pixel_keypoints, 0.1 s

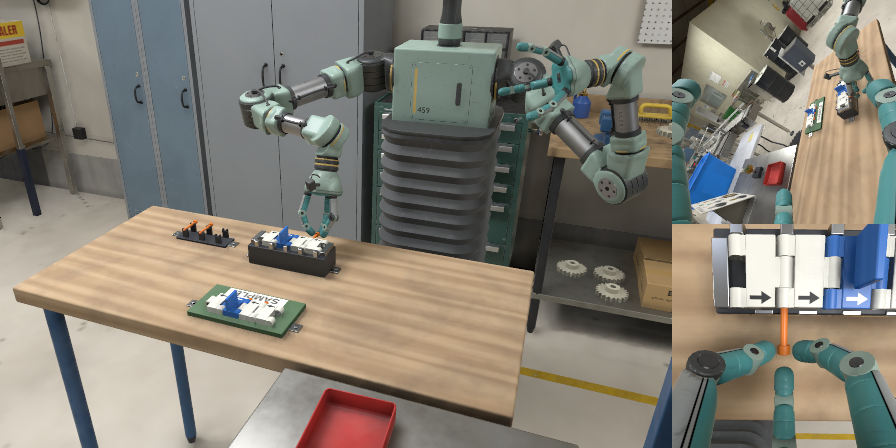R -42 17 1383, -12 99 11, -64 -16 75, 18, tips 0 -17 147, 15 8 146, -14 8 146. L 394 -298 1200, -98 18 -8, -10 -7 99, 142, tips 0 82 147, 71 -41 147, -71 -41 147. Base. Camera 1571, -1 -90 -43

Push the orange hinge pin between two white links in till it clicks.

R489434504489508502478504506t500500500i500500500m500500500 L733279500666301500698281500 B500500500
